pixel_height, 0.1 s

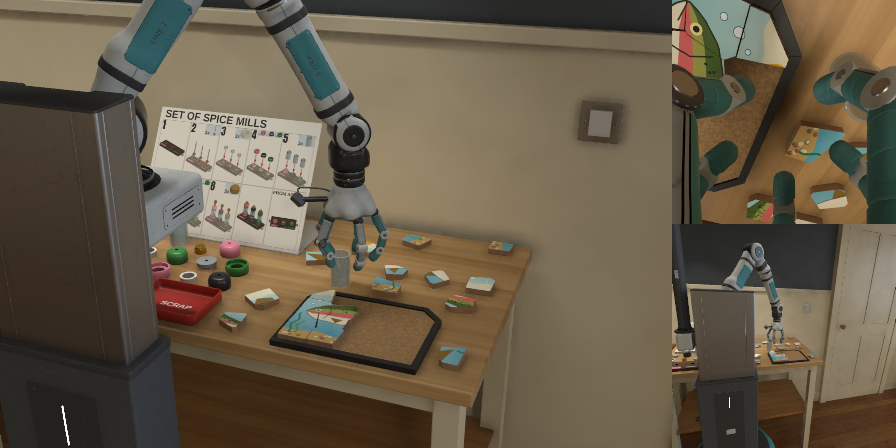R 23 681 1425, 1 100 -1, 80 0 60, 72, tips 0 -44 146, 43 -14 146, 26 35 147, -26 36 146, -42 -14 146. Base. Camera 781, 0 40 92, 100 1 0

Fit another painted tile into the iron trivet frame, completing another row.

R354239105501535500501t500500500i499500500m500500500r500500500l500500500 B500500500
